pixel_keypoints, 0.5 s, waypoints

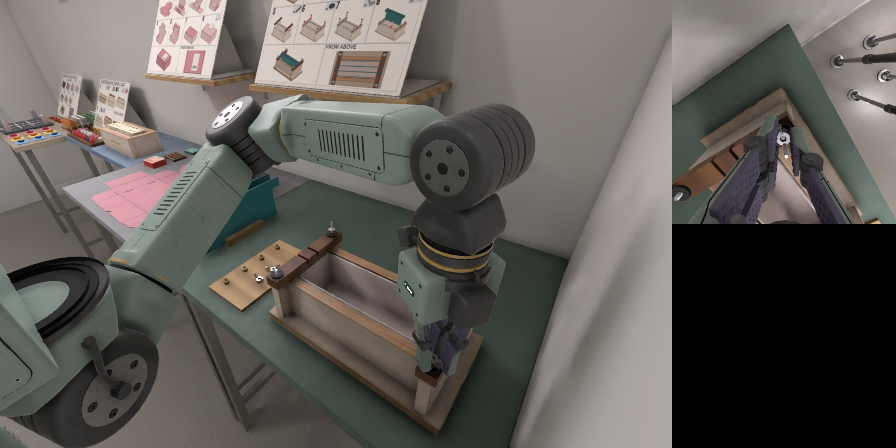R 115 154 376, 5 84 54, -95 21 -24, 11. Base. Camera 478, -5 -84 -54

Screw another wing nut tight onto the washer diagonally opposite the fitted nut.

R609577501603697475588682527 B500500500
